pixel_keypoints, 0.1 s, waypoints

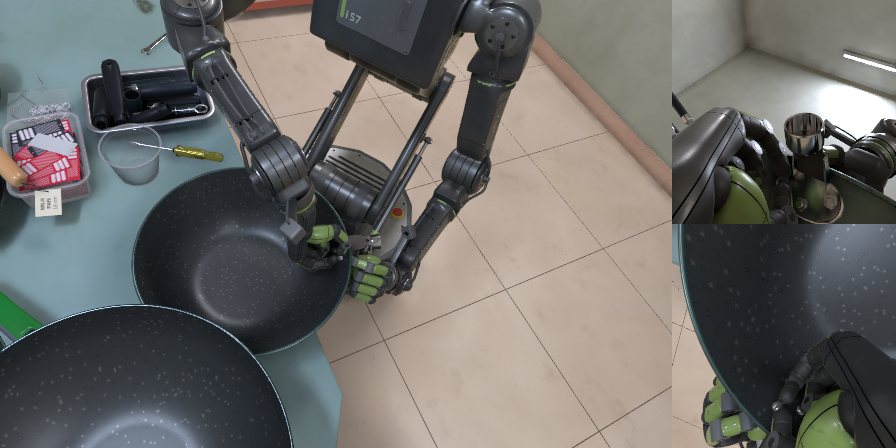R 10 58 767, 77 35 53, -62 60 51, 1, tips 17 34 106, 19 54 107, 6 44 67, -10 42 59, -22 40 54. L 9 60 764, -82 -34 -46, -39 -25 88, 0, tips 15 -37 106, 21 -55 108, 6 -44 74, -9 -41 66, -21 -40 60. Camera 750, 16 -53 -83

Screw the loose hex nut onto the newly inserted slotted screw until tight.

R447515502507545503502552500t500501499i500499501m500500500r500500500l501500500 L557578499502547499507553499t498494498i501505498m500501499r500500499l500500500
